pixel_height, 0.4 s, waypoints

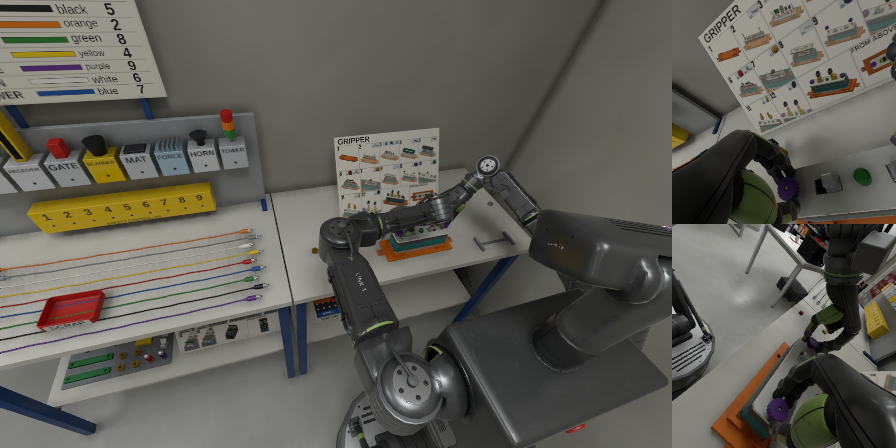R 421 716 709, 0 100 -2, -90 -1 -43, 19, tips 14 29 125, 24 64 126, 6 62 125, -10 42 56, -22 41 51. L 256 718 662, 1 100 1, 58 1 -82, 21, tips 13 -27 124, 24 -62 125, 6 -62 125, -10 -42 57, -22 -42 51. Base. Camera 815, 5 72 69, 100 -7 0

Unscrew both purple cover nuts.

R444222098500575497509t501495500i500505500m500504500r500499501l500500501 L398231098499573501504t501502500i500496500m500497500r500501501l501500500 B500500500
